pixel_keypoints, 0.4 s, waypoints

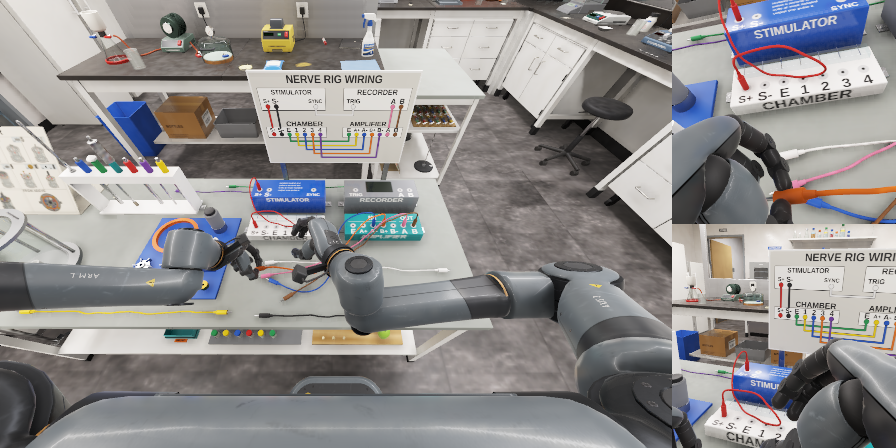R -89 42 542, -62 26 74, 5 -93 37, 27, tips 17 25 123, 26 69 124, 6 69 125, -13 40 66. L -209 126 625, 41 71 57, 29 49 -82, 0, tips 16 -35 107, 25 -55 109, 6 -45 64, -14 -42 56. Base. Head 0 52. Camera 663, 0 -62 -79

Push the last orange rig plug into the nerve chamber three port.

R490506505460537507461513502t500499500i500500500m500499500r500500500 L401509525434562475435553491t503491496i499509495m500500500r500502501 B500500500
